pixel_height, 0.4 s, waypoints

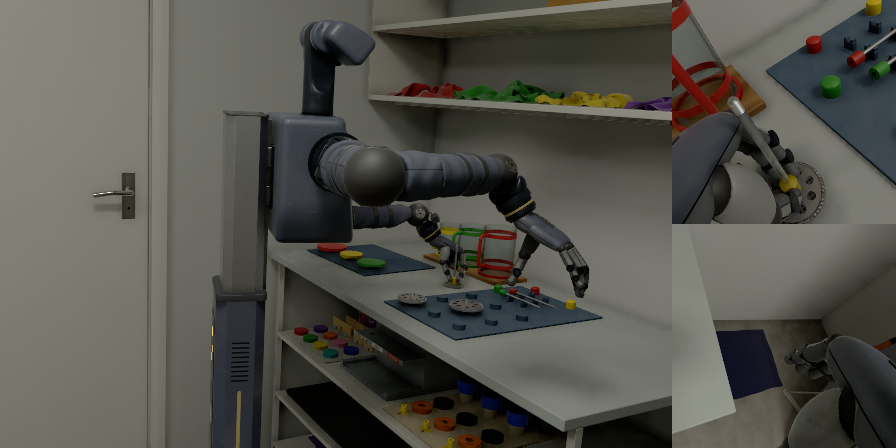R 399 324 1235, 0 100 0, 96 0 -29, 96, tips 15 -12 123, 21 106 124, 4 106 125, -13 107 122, -28 104 102. L 389 538 2074, 7 94 -33, -98 0 -22, 8, tips 16 -35 123, 23 -57 124, 6 -58 124, -10 -42 56, -22 -42 51. Base. Camera 565, 1 19 98, 100 -5 0

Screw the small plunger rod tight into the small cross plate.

R545283240500500500500 L453278022499583500492t500479491i498509496m500512494r500499499l500500500 B500500500
